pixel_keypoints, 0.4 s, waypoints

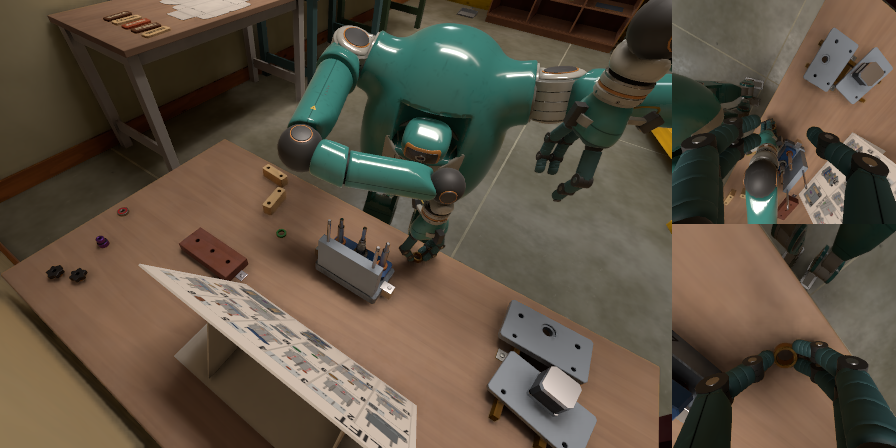R 206 78 830, -6 65 75, 94 -21 25, 19, tips 0 -19 145, 12 17 146, -12 18 146. L 370 -77 557, -6 65 76, -14 75 -65, 50, tips 0 34 146, 12 -33 147, -12 -33 146. Base. Camera 682, 6 -65 -75

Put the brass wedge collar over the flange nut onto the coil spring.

R574443350556504371567503364t500506498i500495499m500495499 L763336500722450503710413497t500499500i500500500m500501500 B500500500
